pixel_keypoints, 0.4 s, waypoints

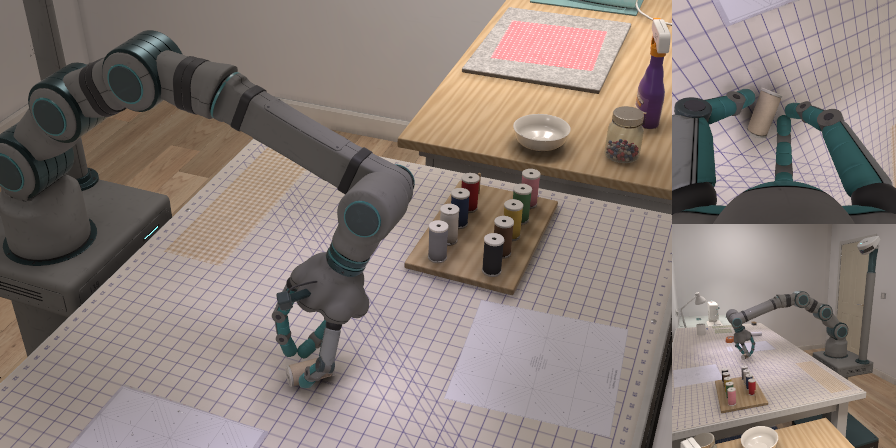R -56 194 1445, -37 76 53, -23 -63 74, 34, tips 0 -55 179, 11 6 179, -11 6 179. Camera 1018, -3 -82 -57

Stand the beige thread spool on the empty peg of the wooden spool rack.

R508603511484707509474673506t500500500i499500500m500500500
